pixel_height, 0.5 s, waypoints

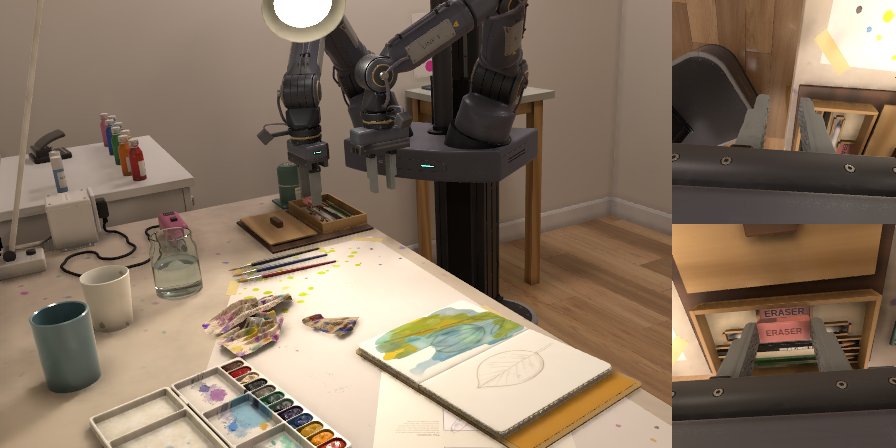R -87 420 1402, 0 100 0, -43 0 90, 48. L 64 387 1337, 0 100 1, -91 0 -42, 28. Base. Camera 482, -3 33 94, 100 8 0

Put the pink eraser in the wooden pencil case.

R311209033500501500496 L382184095500500500500 B500500500
